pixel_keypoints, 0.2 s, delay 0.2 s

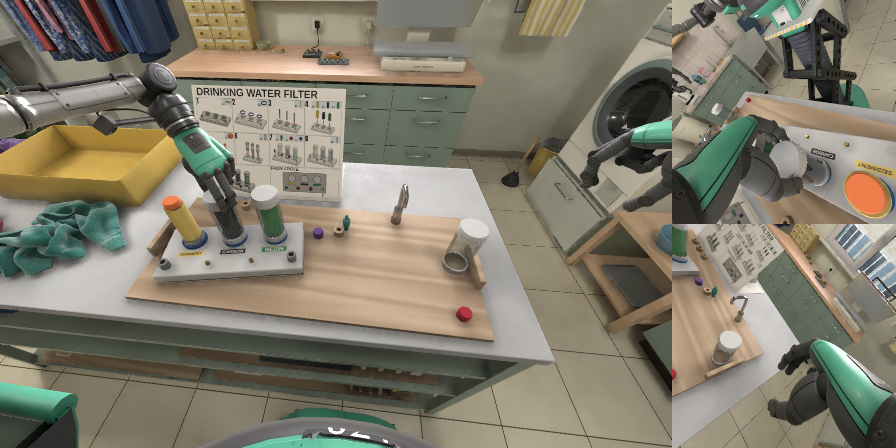R 429 -52 399, 0 66 75, -39 -69 61, 44, tips 15 17 124, 24 76 125, 7 76 126, -10 40 66, -21 39 60. L -253 -56 548, 1 67 74, -76 -47 45, 50, tips 18 -13 125, 24 -78 125, 7 -79 126, -10 -43 56, -22 -42 51. Base. Head 7 45. Camera 1392, -1 -68 -74

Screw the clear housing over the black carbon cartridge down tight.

R849337502796470498750430505t500499500m500500500r500500500l500499500 L358383503372447505391470498t500503500i500497500m500497500r500500500l501500500 B500500500
